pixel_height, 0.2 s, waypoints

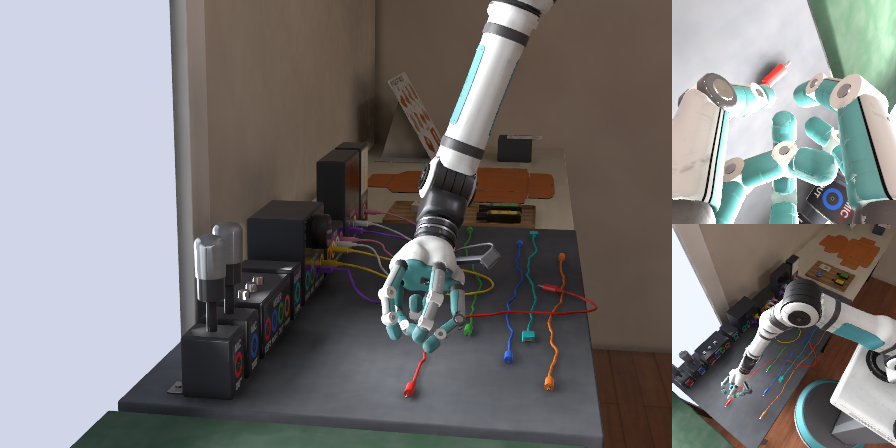R 102 456 1360, -25 72 -65, -97 -21 13, 24, tips 0 -24 146, 25 -8 147, 15 22 146, 5 -7 131, 20 7 93. Base. Camera 519, 0 21 98, 100 0 0

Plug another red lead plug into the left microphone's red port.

R414339061500495500501t500500500i500500500m500500500r500500500l500500500 B500500500
